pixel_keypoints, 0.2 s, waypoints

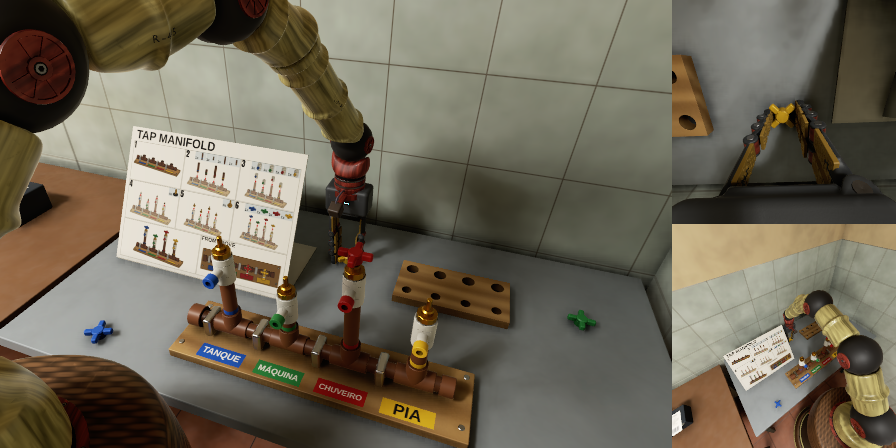R 25 68 989, -2 83 56, -95 -19 25, 36. Base. Camera 638, 2 -82 -57

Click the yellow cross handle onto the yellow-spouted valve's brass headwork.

R512478499515544504506542495
